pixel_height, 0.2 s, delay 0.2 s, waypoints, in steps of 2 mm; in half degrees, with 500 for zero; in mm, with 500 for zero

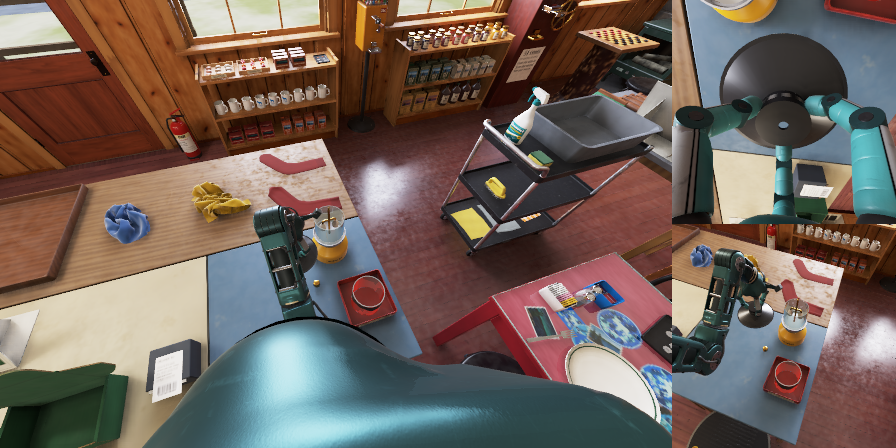R -133 655 377, 0 100 0, -5 0 -100, 48, tips 0 -32 152, 28 16 153, -28 16 152. Camera 1710, 0 81 58, 100 0 0

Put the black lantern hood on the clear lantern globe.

R302219565499514500485t500514495i482489492m516491494
